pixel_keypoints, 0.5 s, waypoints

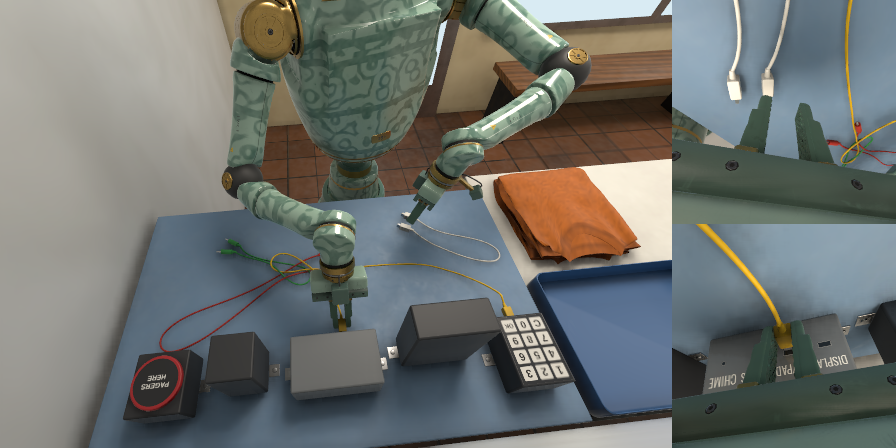R 12 207 675, 7 91 41, 100 -9 4, 16. L 199 -22 796, -30 65 70, -52 51 -69, 26. Base. Camera 709, -2 -59 -80

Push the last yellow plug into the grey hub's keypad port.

R501576491500649491509647490 L602433499 B500500500
